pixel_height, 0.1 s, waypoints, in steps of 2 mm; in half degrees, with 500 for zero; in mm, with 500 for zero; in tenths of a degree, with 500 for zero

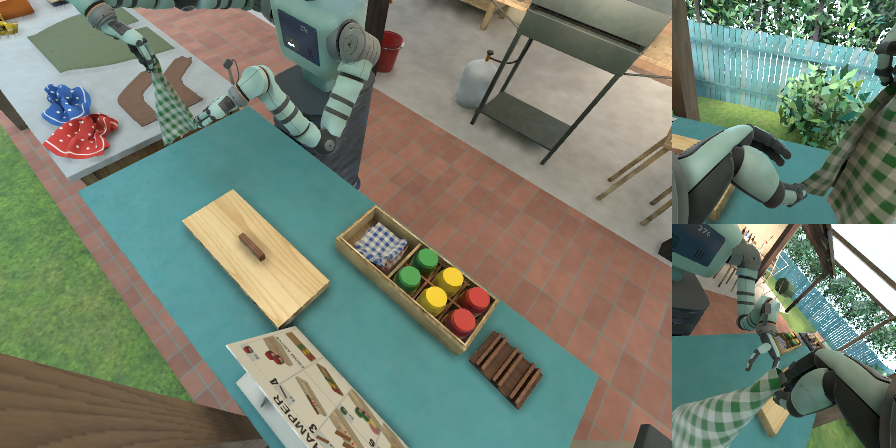R -472 503 821, 14 99 -6, 90 -15 -41, 0, tips 11 39 102, 18 47 104, 3 46 104. L -357 626 784, -78 58 23, 27 -1 96, 35, tips 13 -16 105, 18 -63 105, 4 -63 105. Base. Camera 1646, 6 83 55, 100 -7 0

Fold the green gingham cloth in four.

R148065571500502500501t502504498i500496498m500500500 L200116508500501501495t500496500i500502500m500501500 B500500500
